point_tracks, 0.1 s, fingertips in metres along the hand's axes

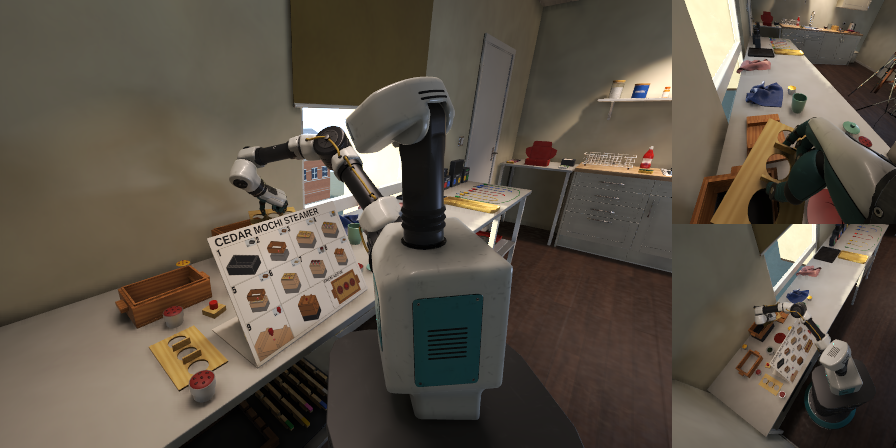R -230 -47 1128, -18 66 73, 94 -11 32, 38, tips 15 10 125, 15 79 125, 6 45 63, -10 43 56, -22 42 51. Base. Camera 1399, 1 -94 -34
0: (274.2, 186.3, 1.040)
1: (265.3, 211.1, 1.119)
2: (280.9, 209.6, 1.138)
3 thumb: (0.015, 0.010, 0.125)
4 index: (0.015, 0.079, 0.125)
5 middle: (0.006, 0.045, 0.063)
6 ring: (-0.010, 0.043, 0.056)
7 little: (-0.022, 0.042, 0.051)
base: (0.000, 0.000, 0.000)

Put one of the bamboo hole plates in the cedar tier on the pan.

0: (274.0, 186.4, 1.040)
1: (267.3, 210.9, 1.122)
2: (278.8, 209.8, 1.135)
3 thumb: (0.016, 0.022, 0.124)
4 index: (0.016, 0.067, 0.124)
6 ring: (-0.011, 0.043, 0.055)
base: (-0.014, -0.028, 0.069)
